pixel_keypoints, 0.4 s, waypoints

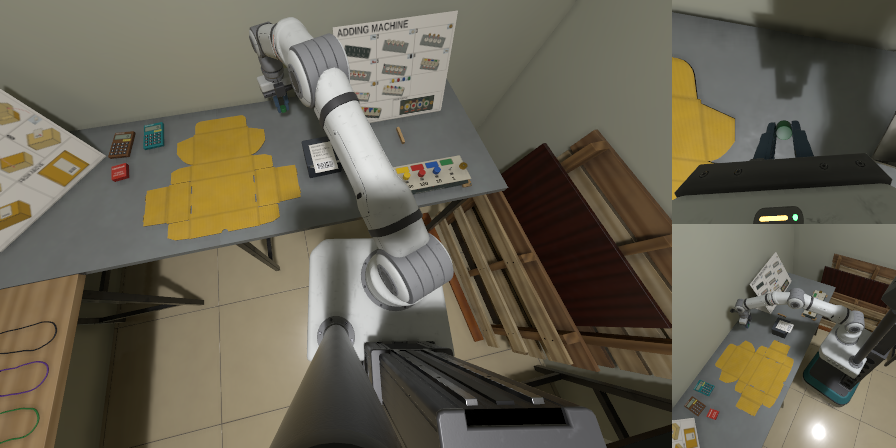R -201 -440 844, 0 37 93, 90 -40 16, 21. Base. Camera 696, 0 -36 -93

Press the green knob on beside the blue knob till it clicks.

R463276445465327454470324450
